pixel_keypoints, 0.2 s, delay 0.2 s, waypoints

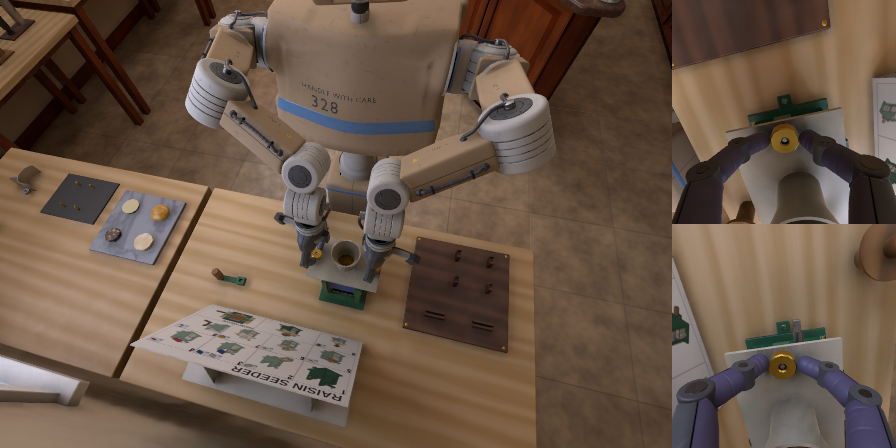R -48 71 847, 4 47 88, 43 -80 41, 24, tips 0 -22 145, 0 19 145. L 95 100 824, 4 47 88, -42 81 -41, 26, tips 0 22 146, 0 -20 146. Base. Camera 913, -4 -47 -88

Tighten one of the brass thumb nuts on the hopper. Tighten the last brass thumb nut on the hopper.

R475508499483550500477532498t500501500i500500500 L542530501544575497533548503t500501500i500499500 B500500500
